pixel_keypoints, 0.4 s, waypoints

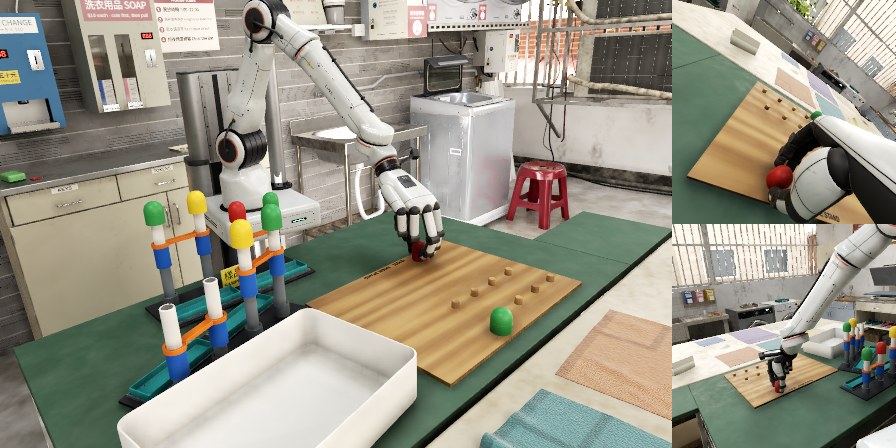R 200 58 1156, 9 95 29, 49 21 -84, 31, tips 22 40 176, 33 92 178, 8 92 178, -14 57 91, -31 56 82. Base. Camera 1317, -6 -94 -34

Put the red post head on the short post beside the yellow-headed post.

R580458497577527491587533503t501512497i499494499m500494498r500500494l501501495 B500500500
